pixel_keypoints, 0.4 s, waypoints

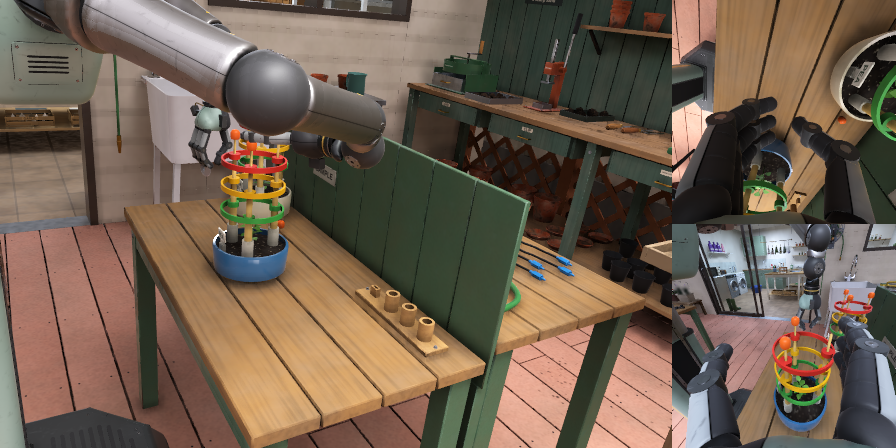R -121 -189 1135, -72 -23 65, 69 -24 68, 123, tips 0 -72 145, 23 69 149, 0 69 147, -23 69 147. L -337 -174 1506, -13 92 37, 73 -17 67, 17, tips 0 18 145, 23 -17 146, 0 -17 147, -23 -17 146. Base. Camera 1363, 10 -92 -38

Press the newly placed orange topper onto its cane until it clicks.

R466320523409364530446346516t500513500i500486498m500482500r500484500 L378337500383402502369404498t500500500i500500500m500501500r500500500 B500500500
